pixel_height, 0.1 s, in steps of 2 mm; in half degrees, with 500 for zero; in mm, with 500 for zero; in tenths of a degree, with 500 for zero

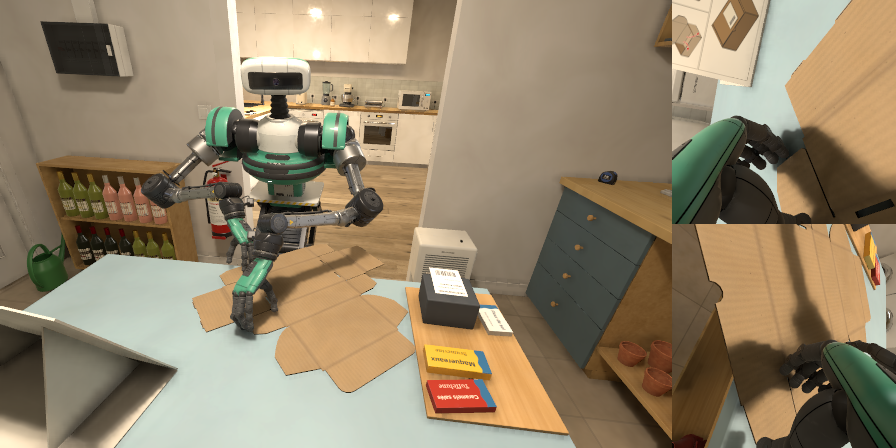R -264 513 780, -30 91 -27, 90 18 -41, 65, tips 15 8 125, 23 92 125, 4 85 125, -12 86 122, -28 88 109. L -160 520 574, 33 92 -20, 72 -11 69, 61, tips 15 -9 125, 20 -84 126, 4 -86 125, -12 -86 122, -27 -88 109. Base. Camera 1341, 2 43 90, 100 -4 0

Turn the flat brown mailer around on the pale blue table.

R231268408502503504499t500500500i501497501m500500500r500500500l500500500 L258317408501500499501t500500500i502498500m500500500r500500500 B500500500
